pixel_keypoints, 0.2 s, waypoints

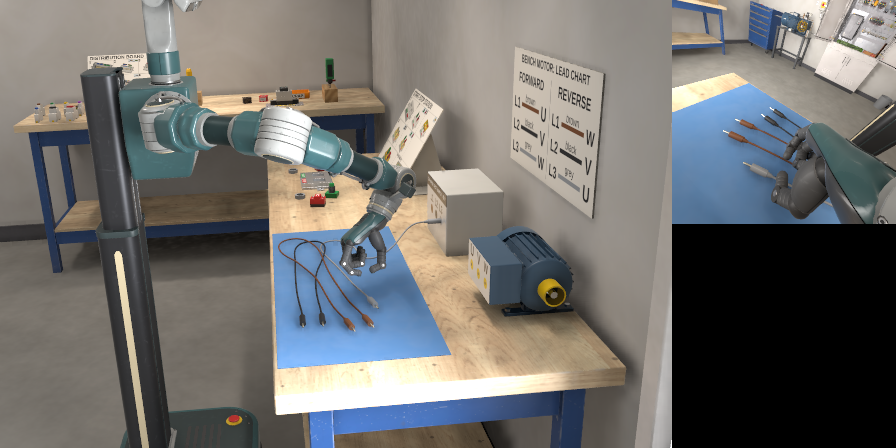R 64 112 1575, 14 99 1, -94 14 -31, 8, tips 17 30 106, 18 64 108, 6 44 74, -10 40 66, -21 39 59. Base. Camera 1502, -4 -94 -33

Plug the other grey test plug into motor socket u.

R524507494539588495524592494t500500500i500499499m500500500r500501499l499501499 B500500500
